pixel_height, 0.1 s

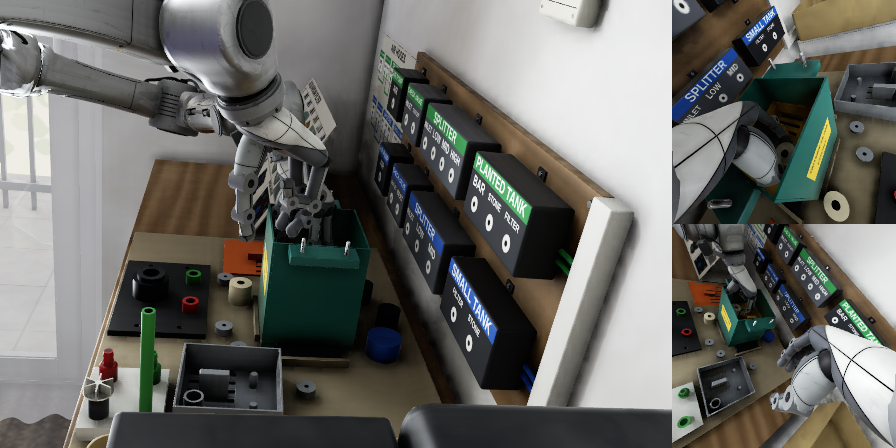R -31 309 672, -6 100 -6, 73 9 68, 42, tips 14 22 134, 26 79 135, 7 80 135, -11 43 71. L -3 491 981, -14 99 -3, -84 -11 53, 30, tips 15 -29 134, 26 -75 135, 7 -76 135, -12 -47 60. Base. Camera 623, 6 40 91, 99 -14 0

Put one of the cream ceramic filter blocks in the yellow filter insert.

R268223314500500500501t499500500i500500500r500500500 L291248133500500500485t497485496i499506499m500508497r500501500
